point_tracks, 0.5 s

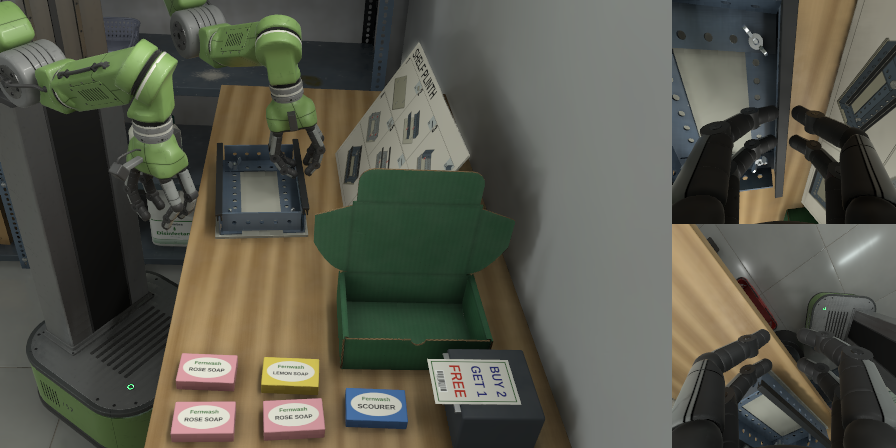R -289 -20 1139, -6 79 61, -87 -34 36, 27, tips 18 -21 146, 18 22 147, -18 22 147, -18 -22 147. L -70 -113 1329, 12 80 59, 98 -18 6, 12, tips 18 15 145, 18 -13 144, -18 -15 145, -18 14 146. Base. Camera 791, 6 -79 -61
0: (154.8, 149.6, 1.066)
1: (173.2, 215.9, 1.131)
2: (151.3, 206.6, 1.148)
3: (0.018, -0.021, 0.146)
4: (0.018, 0.022, 0.147)
5: (-0.018, 0.022, 0.147)
6: (-0.018, -0.022, 0.147)
10: (289.4, 109.6, 1.259)
11: (307.1, 163.5, 1.330)
12: (290.8, 166.5, 1.328)
13: (0.018, 0.015, 0.145)
14: (0.018, -0.013, 0.144)
15: (-0.018, -0.015, 0.145)
16: (-0.018, 0.014, 0.146)
base: (0.000, 0.000, 0.000)

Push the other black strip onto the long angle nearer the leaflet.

0: (154.8, 149.6, 1.067)
1: (173.2, 215.8, 1.131)
2: (151.2, 206.5, 1.148)
4: (0.018, 0.021, 0.147)
10: (291.2, 102.8, 1.259)
11: (308.5, 157.0, 1.331)
12: (288.4, 160.0, 1.328)
13: (0.018, 0.018, 0.146)
14: (0.018, -0.018, 0.146)
15: (-0.018, -0.018, 0.146)
16: (-0.018, 0.019, 0.147)
